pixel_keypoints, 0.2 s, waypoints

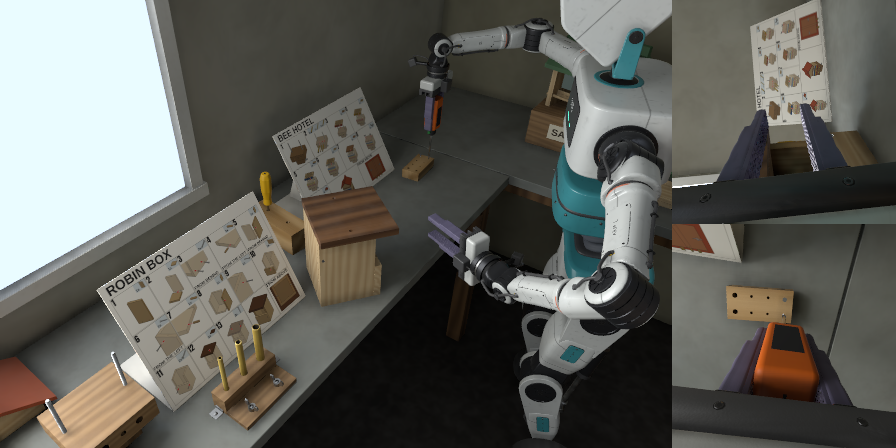R 318 -331 1777, 2 80 60, 61 -48 63, 42. L 244 7 1331, -50 -48 72, 10 79 60, 40. Base. Camera 985, -1 -79 -61

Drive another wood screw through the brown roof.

R599291494591346496599338493 L629540500 B500500500
